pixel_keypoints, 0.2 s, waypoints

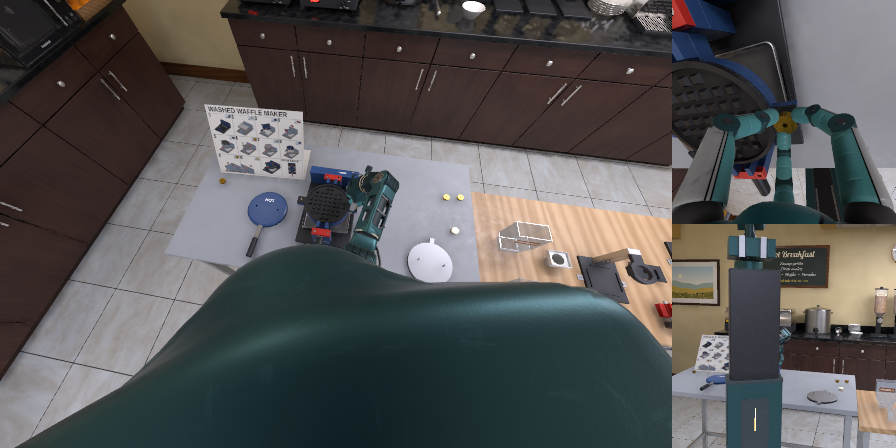R 71 -78 889, -13 40 91, 61 75 -24, 21, tips 0 -16 151, 17 10 151, -18 11 152. Base. Camera 902, 0 -43 -90

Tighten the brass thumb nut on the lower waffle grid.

R524446500516466499518474501t500517490i477485485m525483483 B500500500
